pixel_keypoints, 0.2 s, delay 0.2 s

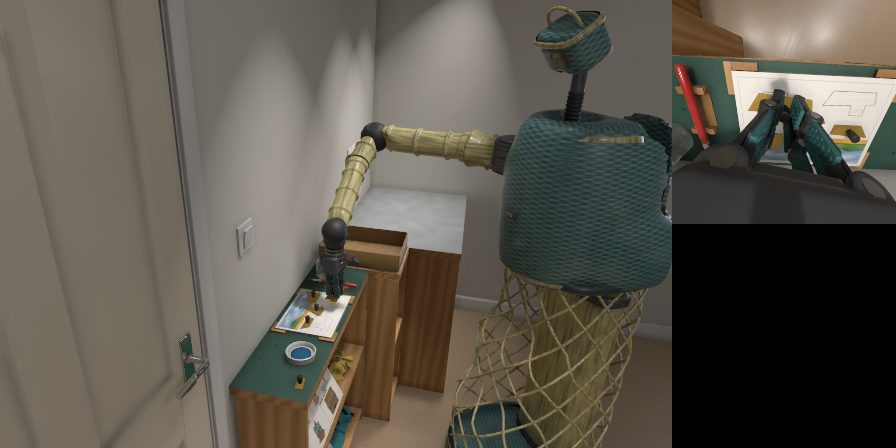R -4 236 1684, 0 92 40, -50 34 -80, 11. Camera 944, 1 -92 -38

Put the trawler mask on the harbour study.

R491572449492616448489621453
